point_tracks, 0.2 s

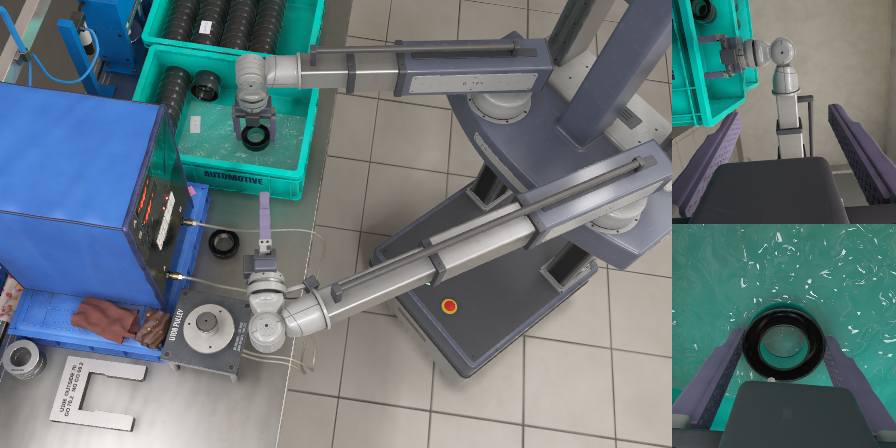R -193 -213 1633, -6 44 89, -100 -2 -6, 69. L -134 -27 1278, -6 -90 44, 6 -44 -90, 80. Camera 2201, 6 -44 -90
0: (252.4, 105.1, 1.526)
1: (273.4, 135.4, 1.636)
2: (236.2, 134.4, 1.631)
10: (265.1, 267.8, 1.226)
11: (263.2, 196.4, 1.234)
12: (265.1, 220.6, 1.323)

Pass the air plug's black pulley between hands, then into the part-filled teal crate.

0: (252.4, 105.1, 1.526)
1: (275.6, 135.5, 1.636)
2: (234.0, 134.4, 1.630)
10: (265.2, 267.6, 1.226)
11: (263.2, 196.3, 1.234)
12: (265.1, 220.4, 1.323)
